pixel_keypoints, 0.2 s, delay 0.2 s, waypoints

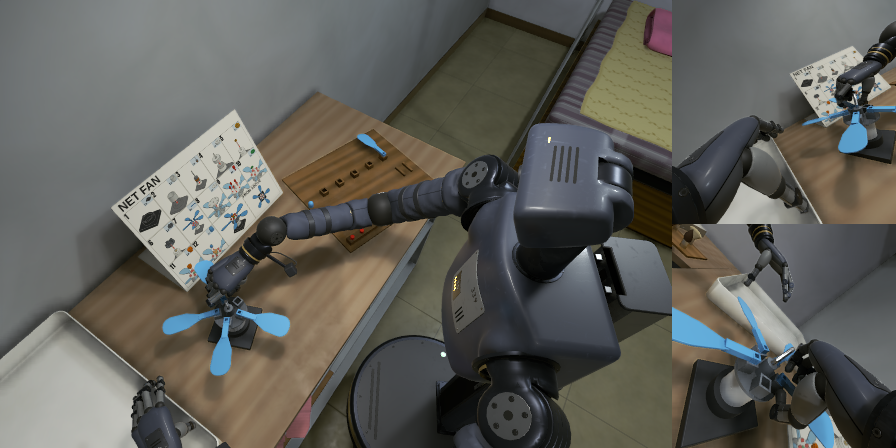R -289 190 1044, -44 65 63, -56 35 -75, 16, tips 17 25 107, 17 69 108, 6 44 75, -10 40 66, -21 39 60. L -337 375 862, -14 1 99, 58 81 8, 96, tips 15 12 123, 21 -106 124, 4 -106 125, -12 -107 122, -28 -104 102. Base. Camera 1088, 5 -57 -82

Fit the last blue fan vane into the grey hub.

R404546482394585481386593486t500507498i501493498m500500498r500500498l500500498 L322808500355799500321734500
